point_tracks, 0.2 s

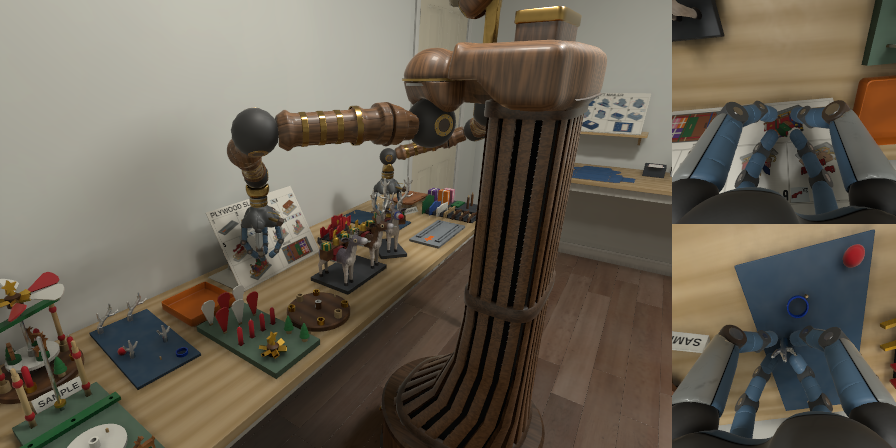R 254 -57 2018, 2 94 35, -100 -1 8, 32, tips 0 -26 178, 25 0 179, 0 26 179, -26 0 179. L -257 104 1426, 2 94 35, 4 35 -94, 34, tips 0 27 178, 27 0 179, 0 -26 178, -26 0 179. Base. Camera 711, -2 -93 -35
0: (386.2, 188.5, 1.976)
1: (390.8, 211.7, 2.016)
2: (380.3, 211.6, 2.021)
3: (0.000, -0.026, 0.178)
4: (0.025, 0.000, 0.179)
5: (0.000, 0.026, 0.179)
6: (-0.026, 0.000, 0.179)
10: (259.6, 220.5, 1.384)
11: (261.6, 255.4, 1.401)
12: (263.6, 249.1, 1.451)
13: (0.000, 0.027, 0.178)
14: (0.027, 0.000, 0.179)
15: (0.000, -0.026, 0.178)
16: (-0.026, 0.000, 0.179)
base: (0.000, 0.000, 0.000)

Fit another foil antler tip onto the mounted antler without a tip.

0: (386.1, 191.3, 1.980)
1: (390.7, 214.3, 2.021)
2: (380.2, 214.2, 2.025)
4: (0.026, 0.000, 0.179)
5: (0.000, 0.025, 0.179)
10: (259.6, 220.5, 1.384)
11: (261.6, 255.5, 1.401)
12: (263.6, 249.1, 1.451)
14: (0.027, 0.000, 0.178)
15: (0.000, -0.027, 0.179)
